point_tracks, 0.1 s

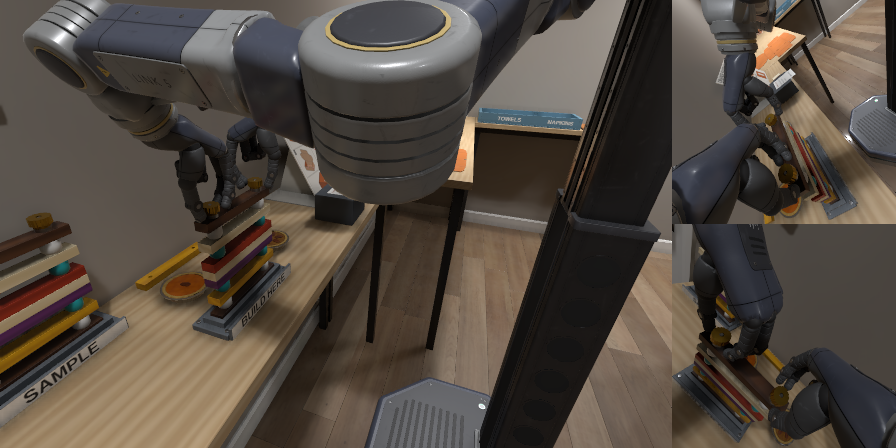R -142 -77 603, -2 90 45, -99 -8 12, 32, tips 15 23 125, 24 71 126, 7 70 125, -10 40 63, -21 39 58. L -183 -27 502, -2 89 45, -33 42 -85, 32, tips 15 -23 124, 24 -70 125, 6 -70 125, -10 -40 64, -21 -39 59. Base. Camera 412, 2 -90 -44
0: (247.7, 107.9, 0.550)
1: (268.5, 180.3, 0.600)
2: (239.9, 178.4, 0.607)
3: (0.015, 0.023, 0.125)
4: (0.024, 0.071, 0.126)
5: (0.007, 0.070, 0.125)
6: (-0.010, 0.040, 0.063)
7: (-0.021, 0.039, 0.058)
10: (196.4, 120.3, 0.449)
11: (198.0, 211.8, 0.480)
12: (220.9, 198.3, 0.525)
13: (0.015, -0.023, 0.124)
14: (0.024, -0.070, 0.125)
15: (0.006, -0.070, 0.125)
16: (-0.010, -0.040, 0.064)
17: (-0.021, -0.039, 0.059)
base: (0.000, 0.000, 0.000)

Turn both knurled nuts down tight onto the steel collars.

0: (248.2, 107.7, 0.551)
1: (269.8, 178.0, 0.610)
2: (239.3, 180.0, 0.598)
5: (0.006, 0.070, 0.125)
6: (-0.010, 0.040, 0.064)
7: (-0.021, 0.039, 0.059)
10: (196.6, 120.4, 0.447)
11: (205.5, 212.5, 0.478)
12: (214.2, 197.9, 0.525)
14: (0.024, -0.071, 0.125)
16: (-0.010, -0.040, 0.066)
